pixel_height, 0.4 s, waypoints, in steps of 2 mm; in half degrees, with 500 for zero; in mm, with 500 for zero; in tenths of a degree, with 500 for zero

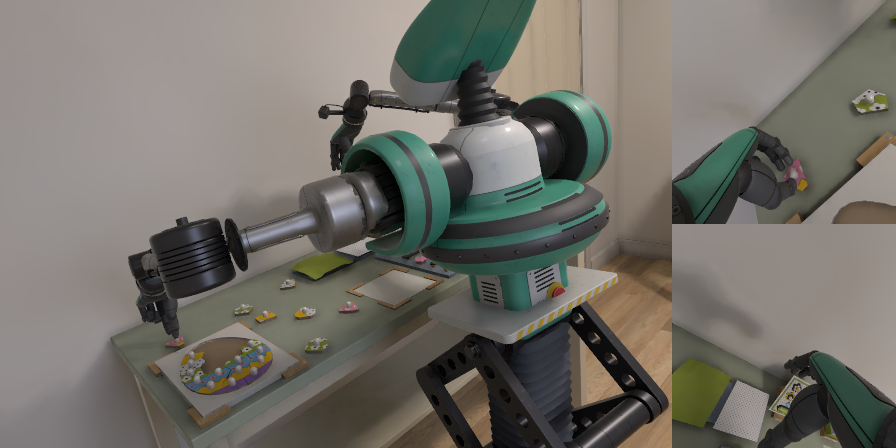R -11 231 1334, 0 100 0, -51 0 86, 96, tips 15 -12 123, 21 106 124, 4 106 125, -13 107 122, -28 104 102. L -453 464 949, 0 100 -1, 50 -1 -86, 16, tips 15 -31 124, 24 -63 125, 6 -63 125, -10 -40 66, -21 -39 59. Base. Camera 1354, -5 28 96, 99 17 0

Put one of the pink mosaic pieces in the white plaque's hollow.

R345167561 L174335436500500500499t500499500i500502500m500501500r500500500l499500499 B500500500
